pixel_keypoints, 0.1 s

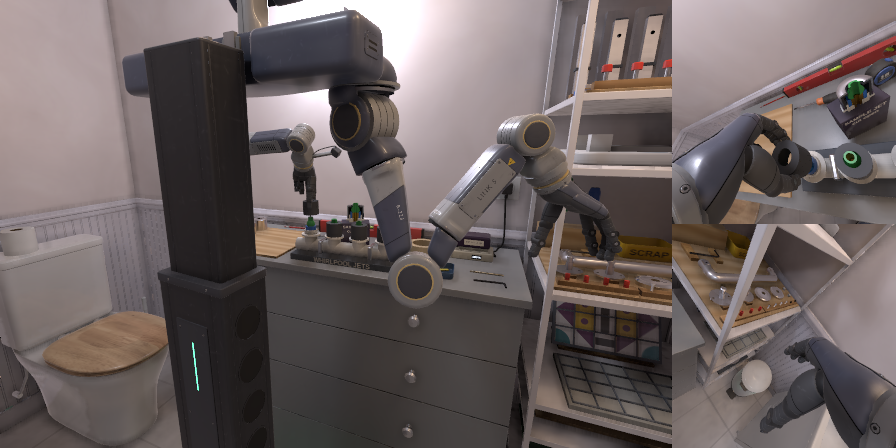R 425 50 633, 0 97 24, 100 0 2, 96, tips 15 -12 123, 21 106 124, 4 106 125, -13 107 122, -28 104 102. L -86 -70 1138, 0 97 24, 1 24 -97, 45, tips 15 -12 125, 24 -73 126, 6 -73 125, -10 -42 56, -22 -42 51. Base. Camera 388, -1 -97 -24

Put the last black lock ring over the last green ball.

R738443500 L473414500473470507474466494t501484498i499508499m500507499r500501501l500500500 B500500500
